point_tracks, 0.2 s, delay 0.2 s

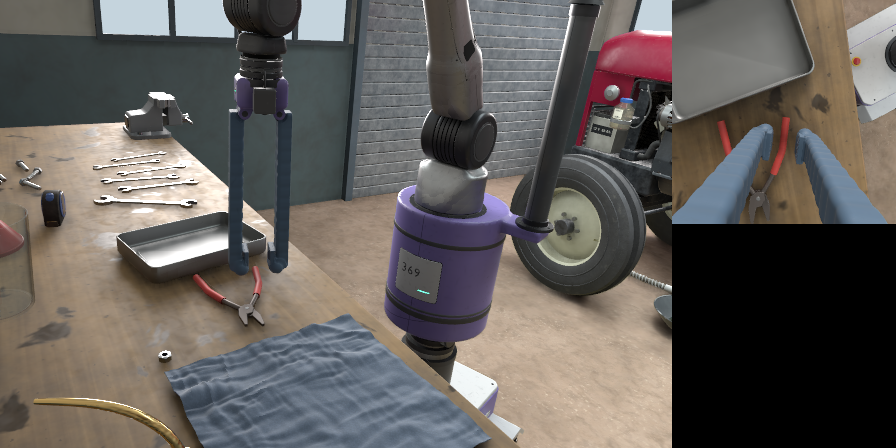R -135 59 931, -7 91 40, 96 -4 26, 34. Camera 472, 7 -92 -39
0: (258.3, 191.9, 0.884)
1: (241.5, 257.5, 0.924)
2: (272.7, 255.8, 0.938)

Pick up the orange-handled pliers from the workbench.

0: (258.0, 198.5, 0.888)
1: (241.3, 263.5, 0.928)
2: (272.3, 261.8, 0.942)
